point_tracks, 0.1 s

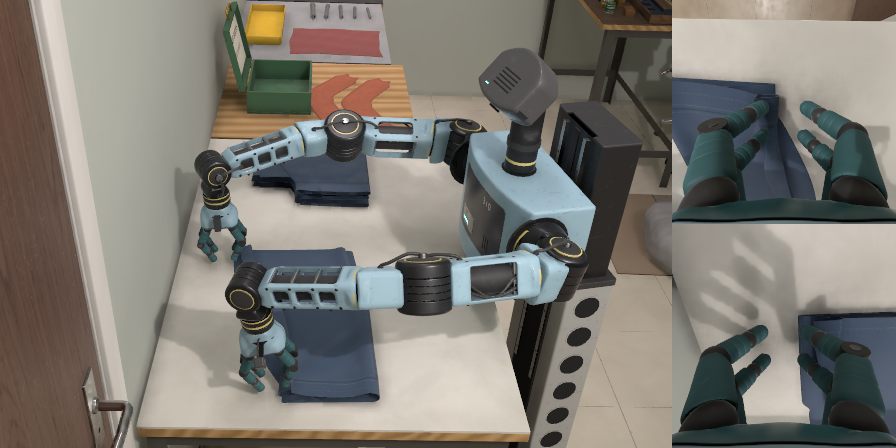R -260 63 1820, 3 82 57, 100 -5 2, 31, tips 18 -24 131, 19 23 131, -19 24 131, -19 -24 131. L -120 289 1486, 15 81 56, -99 15 4, 31, tips 19 24 131, 19 -24 131, -19 -24 131, -19 24 131. Base. Camera 1914, 3 -83 -56
0: (217.2, 207.1, 1.752)
1: (212.2, 250.8, 1.819)
2: (234.3, 249.6, 1.821)
3: (0.018, -0.024, 0.131)
4: (0.019, 0.023, 0.131)
5: (-0.019, 0.024, 0.131)
6: (-0.019, -0.024, 0.131)
10: (259.0, 328.6, 1.418)
11: (258.4, 377.1, 1.487)
12: (285.1, 373.2, 1.485)
13: (0.019, 0.024, 0.131)
14: (0.019, -0.024, 0.131)
15: (-0.019, -0.024, 0.131)
16: (-0.019, 0.024, 0.131)
base: (0.000, 0.000, 0.000)

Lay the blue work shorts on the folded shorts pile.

0: (216.1, 202.5, 1.745)
1: (208.3, 246.5, 1.811)
2: (232.5, 245.8, 1.813)
3: (0.018, -0.026, 0.131)
4: (0.019, 0.026, 0.131)
5: (-0.019, 0.026, 0.131)
6: (-0.019, -0.026, 0.131)
10: (261.0, 323.4, 1.411)
11: (253.6, 372.3, 1.479)
12: (283.0, 370.0, 1.479)
13: (0.019, 0.026, 0.131)
14: (0.019, -0.026, 0.131)
15: (-0.019, -0.026, 0.131)
16: (-0.019, 0.026, 0.131)
